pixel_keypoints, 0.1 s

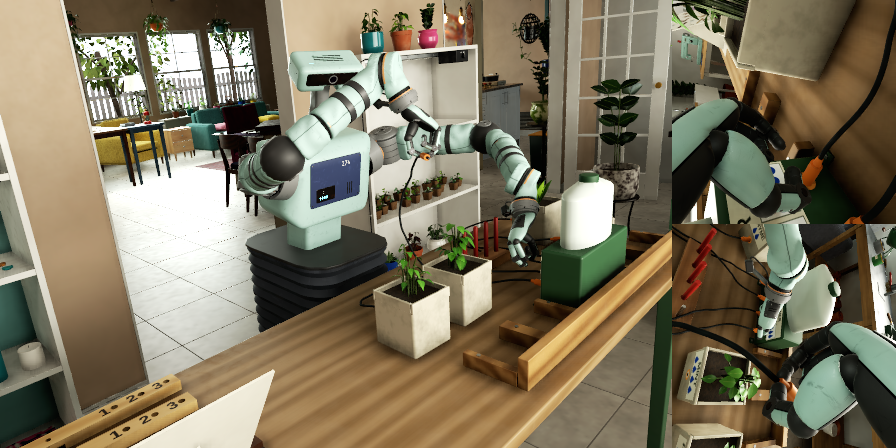R 188 -141 1144, -6 100 6, 99 5 12, 0, tips 15 30 91, 16 45 92, 6 38 53. L 448 93 1214, 43 90 -1, 70 -32 64, 12, tips 14 -23 90, 14 -57 91, 5 -37 62. Base. Camera 564, -9 -95 -29

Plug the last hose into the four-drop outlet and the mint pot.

R585357538577436533589437532t501509495i501492495m500500500 L664470514688537517681545513t500500500i500500500m500500500 B500500500
